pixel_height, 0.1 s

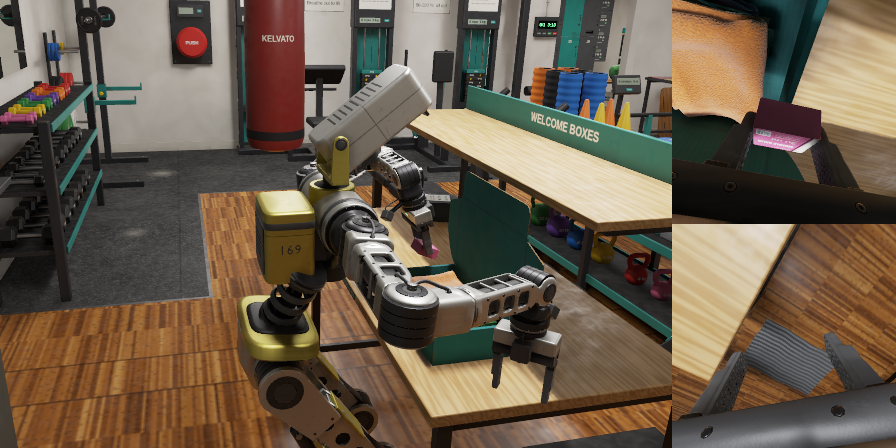R 357 670 1013, 0 100 0, 86 0 -52, 80. L 247 607 1577, 29 95 10, -26 -2 96, 55. Base. Camera 750, 1 33 94, 100 -2 0

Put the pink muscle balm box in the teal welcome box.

R519387080 L427252144499501497498 B500500500
